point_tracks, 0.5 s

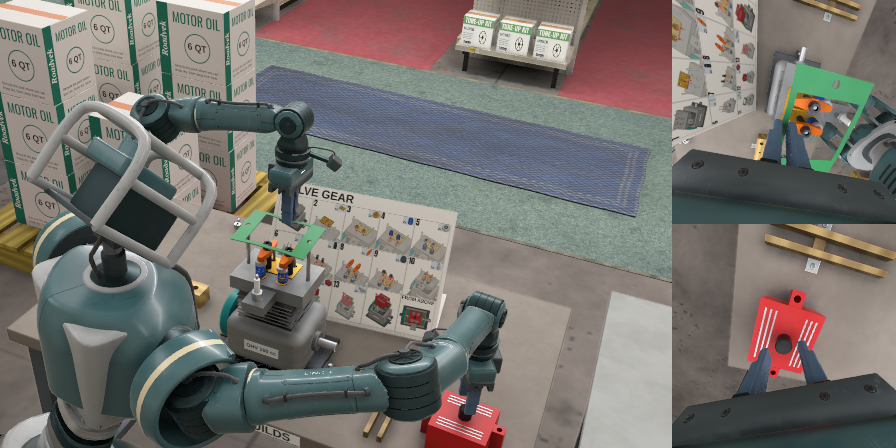R 246 327 1454, -5 84 54, -7 -54 84, 38. L -95 -15 1583, -8 87 48, -39 42 -82, 7. Base. Camera 1165, 5 -84 -54
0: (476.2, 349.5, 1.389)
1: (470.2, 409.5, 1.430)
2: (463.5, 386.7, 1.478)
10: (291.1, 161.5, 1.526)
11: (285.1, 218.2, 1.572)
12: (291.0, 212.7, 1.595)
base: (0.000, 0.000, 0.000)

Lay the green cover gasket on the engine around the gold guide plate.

0: (473.8, 362.8, 1.404)
1: (468.2, 421.5, 1.445)
2: (461.7, 398.5, 1.494)
10: (290.9, 181.4, 1.551)
11: (285.4, 235.9, 1.599)
12: (289.6, 231.8, 1.616)
